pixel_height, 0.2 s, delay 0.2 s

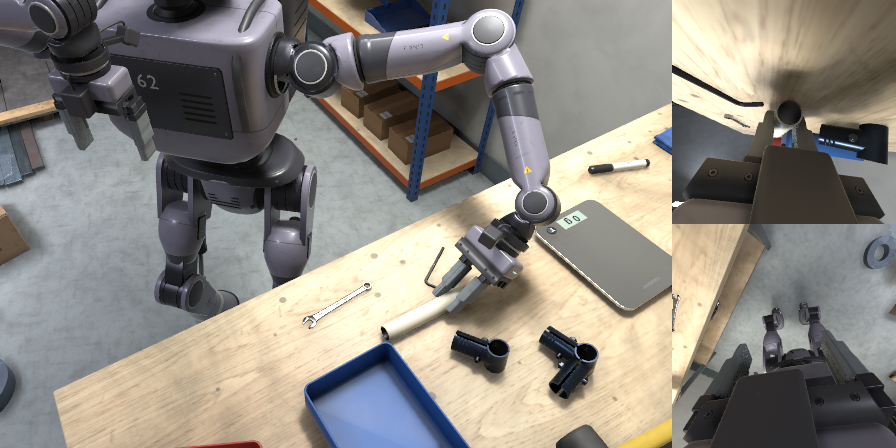R -331 492 625, 0 100 0, -97 0 24, 94. L 189 726 509, -62 70 -36, 51 1 -86, 27. Camera 749, 0 73 68, 100 0 0

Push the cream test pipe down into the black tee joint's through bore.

R114143256 L457287063499507489473
